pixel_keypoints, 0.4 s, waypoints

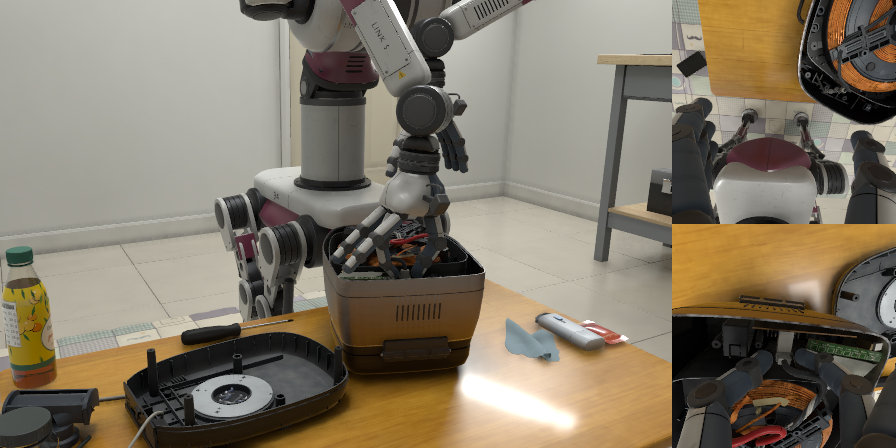R 104 66 952, -9 97 23, -93 0 -37, 21, tips 0 -20 145, 23 103 129, 0 18 147, -23 103 129. L 170 -111 1210, -1 97 26, -88 12 -45, 126, tips 0 76 145, 23 -74 147, 0 -74 147, -23 -74 147. Camera 477, 1 -97 -26

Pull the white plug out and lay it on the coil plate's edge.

R578446501577563498559563503t500506500i500500500m500495500r500500500 L590317500
